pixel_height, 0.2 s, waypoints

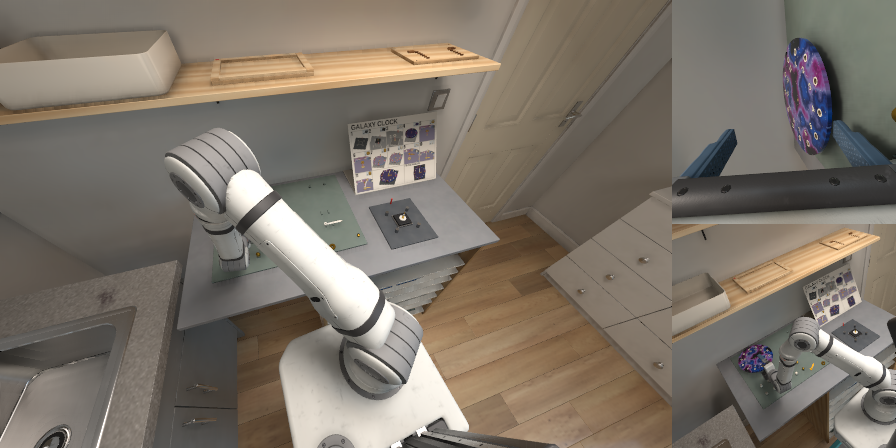R -345 606 540, -27 27 92, 8 96 -26, 110. Base. Head -21 50. Camera 705, 0 76 65, 100 0 0

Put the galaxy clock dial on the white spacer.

R241217092 B500500500
